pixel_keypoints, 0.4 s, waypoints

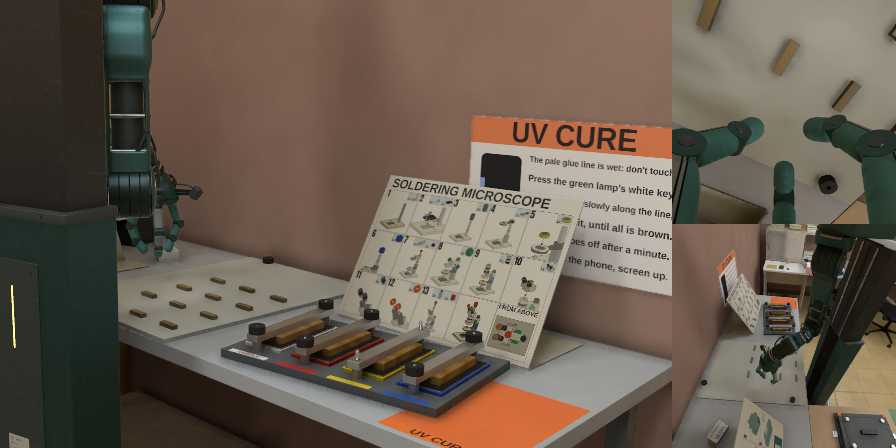R -378 49 1762, -2 98 18, -67 12 -73, 39, tips 0 -28 153, 24 14 153, -24 14 152. Base. Camera 467, 2 -98 -18

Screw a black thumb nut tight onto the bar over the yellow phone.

R252466480261547486246557475t500500500i500500500m500500501 B500500500
